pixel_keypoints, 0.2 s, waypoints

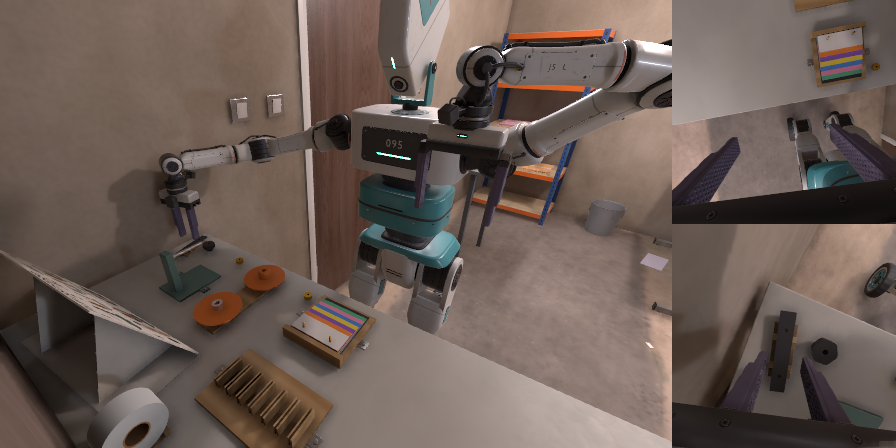R -529 36 1122, 1 88 47, 94 16 -31, 48. L 235 -29 633, 0 88 47, -81 -28 52, 128. Base. Camera 623, 0 -88 -47

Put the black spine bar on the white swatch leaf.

R345470503346513502361518503 L625390500 B500500500
